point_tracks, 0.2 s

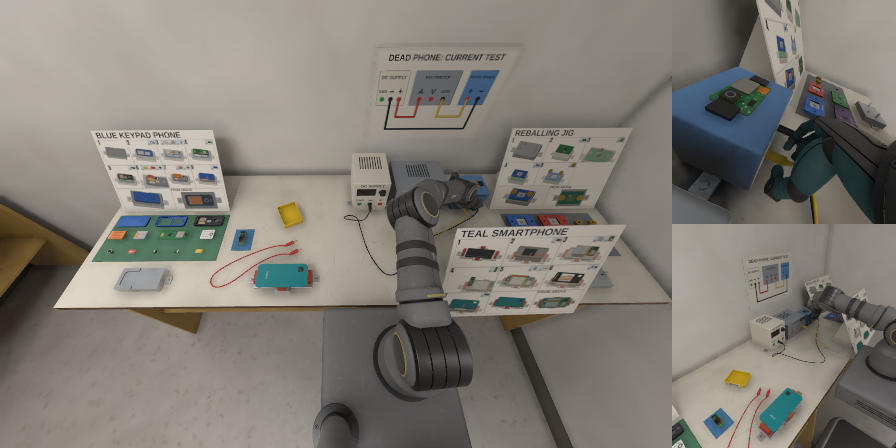R 489 -66 894, -1 19 98, 99 12 -1, 14, tips 14 21 90, 14 59 91, 6 37 62. Base. Camera 737, 0 -57 -82
0: (481.9, 196.3, 0.776)
1: (457.7, 205.3, 0.894)
2: (466.6, 206.4, 0.893)
3: (0.014, 0.021, 0.090)
4: (0.014, 0.059, 0.091)
5: (0.006, 0.037, 0.062)
base: (0.000, 0.000, 0.000)

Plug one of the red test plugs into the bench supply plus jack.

0: (476.2, 198.0, 0.746)
1: (453.5, 206.0, 0.866)
2: (463.1, 207.6, 0.863)
3: (0.014, 0.020, 0.090)
